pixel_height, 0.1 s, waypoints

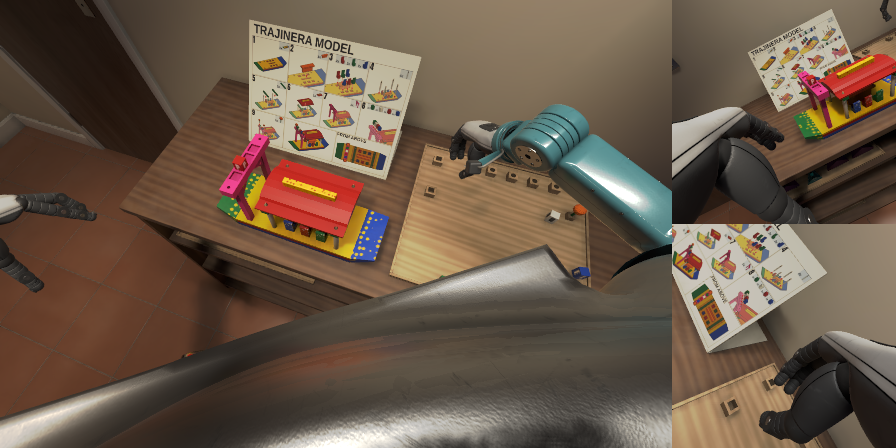R 262 504 400, 0 100 4, -12 -4 99, 33, tips 15 23 124, 21 71 125, 4 71 125. L -415 417 173, 29 95 -8, -27 0 -96, 96, tips 15 12 123, 21 -106 124, 4 -106 125. Base. Head -17 63. Camera 680, 0 89 45, 100 0 0

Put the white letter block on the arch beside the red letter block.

R494170164500522499501t500500500i500500500m500500500 L061246263500499500500 B500500500 E501499
